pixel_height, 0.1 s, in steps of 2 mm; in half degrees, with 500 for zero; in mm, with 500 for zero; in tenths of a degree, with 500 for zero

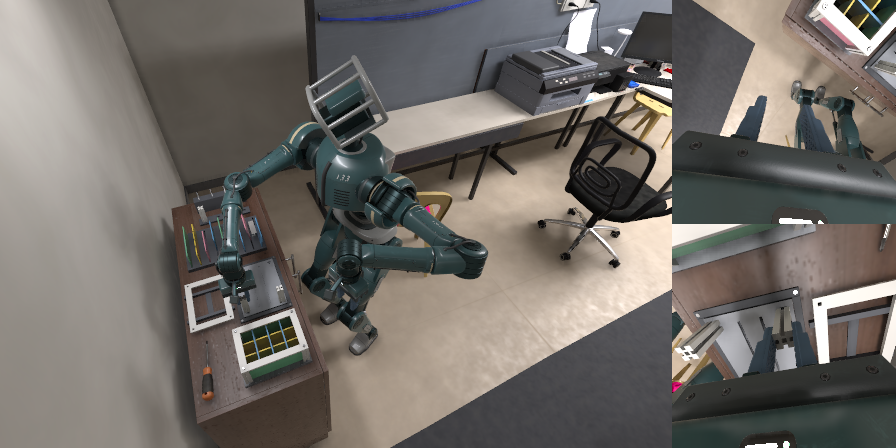R -329 1078 672, 0 100 0, -93 0 -38, 22. L 28 897 558, 0 100 0, -67 0 75, 44. Base. Camera 1975, 0 72 69, 100 1 0

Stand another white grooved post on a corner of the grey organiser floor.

R242299447500500501478 L346299539500500500500 B500500500
